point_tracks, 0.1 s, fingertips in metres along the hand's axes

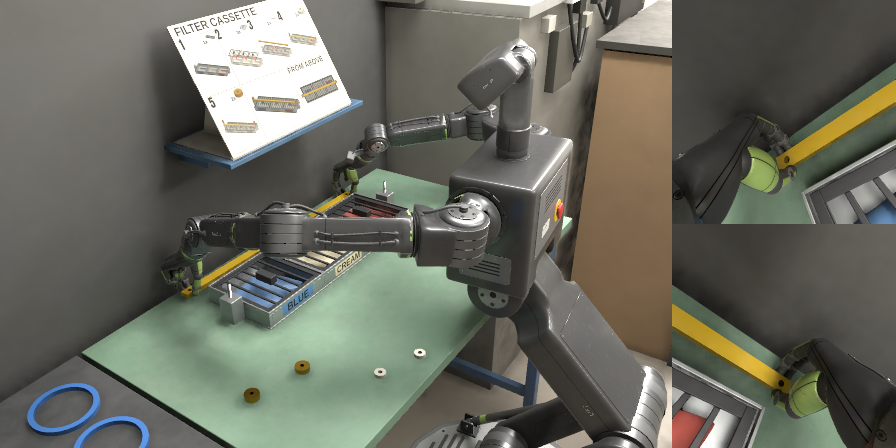R 32 -93 2036, 5 88 48, -78 -27 56, 20, tips 16 31 124, 23 66 125, 6 66 125, -10 42 56, -22 42 51. L -349 155 1609, 5 88 47, 79 25 -56, 20, tips 15 -31 124, 24 -66 125, 6 -66 125, -10 -43 56, -22 -42 51. Base. Camera 915, -5 -88 -48
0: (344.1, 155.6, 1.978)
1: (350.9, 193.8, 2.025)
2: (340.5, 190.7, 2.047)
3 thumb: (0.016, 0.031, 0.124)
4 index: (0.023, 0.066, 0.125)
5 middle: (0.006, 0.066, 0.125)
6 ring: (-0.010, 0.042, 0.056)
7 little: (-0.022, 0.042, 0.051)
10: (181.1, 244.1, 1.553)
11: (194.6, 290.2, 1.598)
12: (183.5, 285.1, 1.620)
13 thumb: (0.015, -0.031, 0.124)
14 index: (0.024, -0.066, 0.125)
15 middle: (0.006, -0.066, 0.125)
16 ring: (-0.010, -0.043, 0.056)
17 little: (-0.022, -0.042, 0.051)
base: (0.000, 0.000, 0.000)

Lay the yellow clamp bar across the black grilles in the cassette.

0: (343.9, 151.3, 1.971)
1: (348.7, 189.2, 2.022)
2: (342.2, 187.2, 2.036)
3 thumb: (0.017, 0.042, 0.121)
4 index: (0.023, 0.060, 0.124)
5 middle: (0.006, 0.060, 0.123)
10: (180.5, 240.5, 1.549)
11: (192.0, 285.8, 1.598)
12: (185.0, 282.7, 1.612)
13 thumb: (0.015, -0.043, 0.121)
14 index: (0.023, -0.060, 0.124)
15 middle: (0.006, -0.059, 0.123)
16 ring: (-0.010, -0.042, 0.056)
